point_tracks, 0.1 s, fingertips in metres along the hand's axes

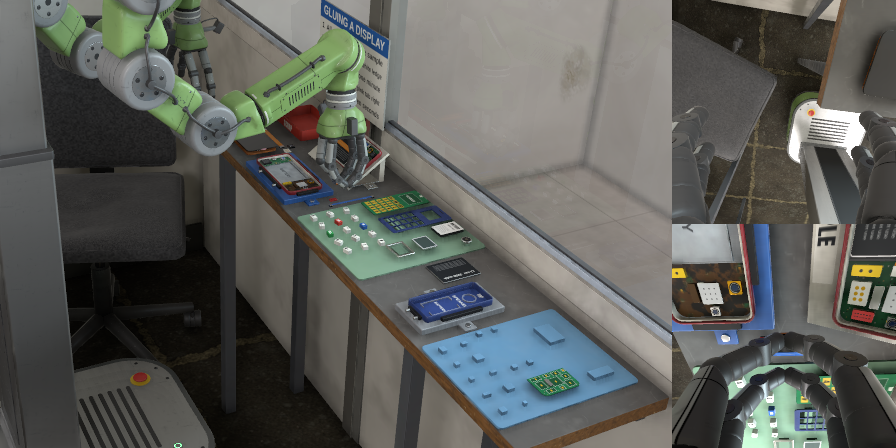R 13 -90 2016, 2 93 37, 88 -19 43, 0, tips 18 -6 146, 18 7 147, -18 6 147, -18 -5 147. L -336 -320 2317, -5 87 49, 57 43 -70, 126, tips 18 74 147, 18 -74 147, -18 -74 147, -18 74 147. Base. Camera 961, 5 -87 -49
0: (340.5, 119.2, 1.972)
1: (337.2, 178.5, 2.012)
2: (346.0, 176.8, 2.021)
3 thumb: (0.018, -0.006, 0.146)
4 index: (0.018, 0.007, 0.147)
5 middle: (-0.018, 0.006, 0.147)
6 ring: (-0.018, -0.005, 0.147)
10: (186.6, 32.3, 2.258)
11: (203.2, 93.8, 2.266)
12: (173.4, 72.5, 2.368)
13 thumb: (0.018, 0.074, 0.147)
14 index: (0.018, -0.074, 0.147)
15 middle: (-0.018, -0.074, 0.147)
16 ring: (-0.018, 0.074, 0.147)
base: (0.000, 0.000, 0.000)

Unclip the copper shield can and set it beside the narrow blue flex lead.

0: (348.6, 128.5, 1.975)
1: (345.5, 187.5, 2.015)
2: (354.3, 185.7, 2.023)
3 thumb: (0.018, 0.006, 0.140)
4 index: (0.018, -0.012, 0.137)
5 middle: (-0.018, -0.012, 0.137)
6 ring: (-0.018, 0.013, 0.137)
10: (186.6, 32.3, 2.257)
11: (203.2, 93.8, 2.265)
12: (173.3, 72.5, 2.368)
